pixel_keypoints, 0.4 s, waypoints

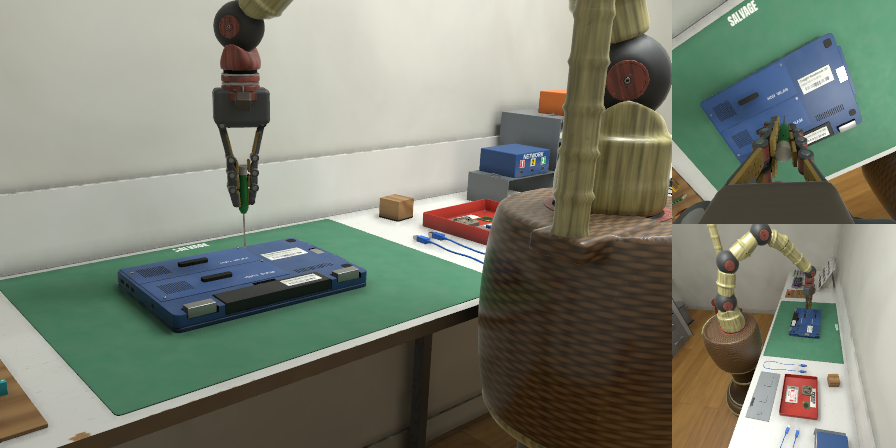R -161 -53 1214, -1 96 27, 98 -5 21, 13. Base. Camera 448, 2 -96 -27

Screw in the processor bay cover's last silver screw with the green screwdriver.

R390352476389460471396456481 B501500500
